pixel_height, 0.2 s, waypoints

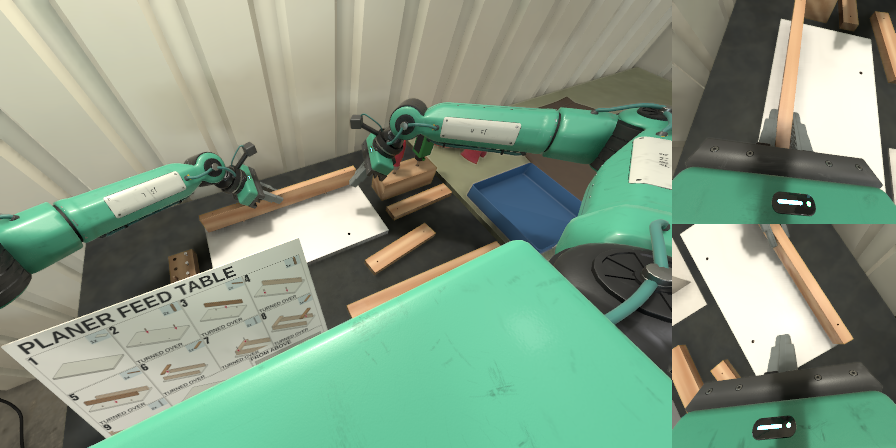R 50 508 498, -50 86 -3, -5 0 100, 0. L -170 572 502, 61 74 27, 41 0 -91, 19. Base. Head -25 55. Camera 647, 0 82 58, 100 0 0

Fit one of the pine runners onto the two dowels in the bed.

R352179139500498500500 L275195075500500500513 B500500500
